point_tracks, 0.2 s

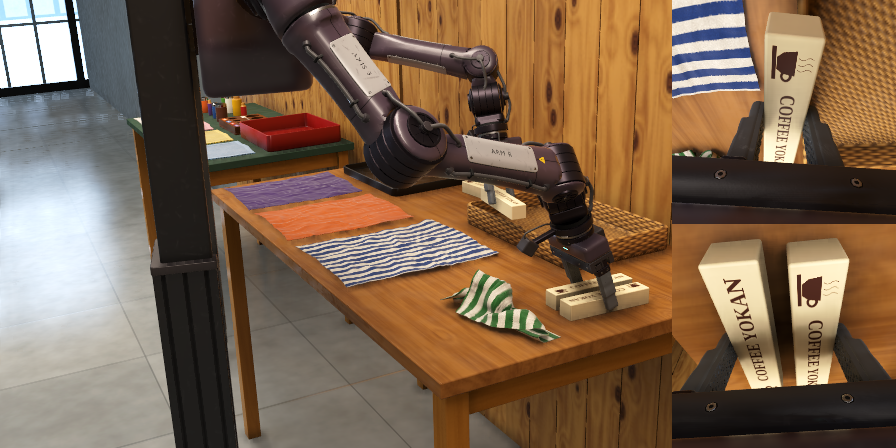R 446 119 1396, 38 84 39, -35 -26 90, 80. L 347 -56 1692, 14 99 -3, 97 -13 19, 32. Base. Camera 588, -6 -95 -30
0: (574.2, 233.7, 1.349)
1: (611.4, 301.6, 1.351)
2: (574.9, 282.2, 1.441)
10: (491.8, 139.9, 1.695)
11: (511.7, 194.8, 1.697)
12: (488.8, 198.0, 1.687)
base: (0.000, 0.000, 0.000)

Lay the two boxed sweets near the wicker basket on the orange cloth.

0: (574.0, 233.4, 1.349)
1: (610.6, 301.0, 1.352)
2: (575.2, 282.2, 1.440)
10: (491.8, 139.7, 1.695)
11: (511.2, 194.7, 1.696)
12: (489.4, 197.6, 1.687)
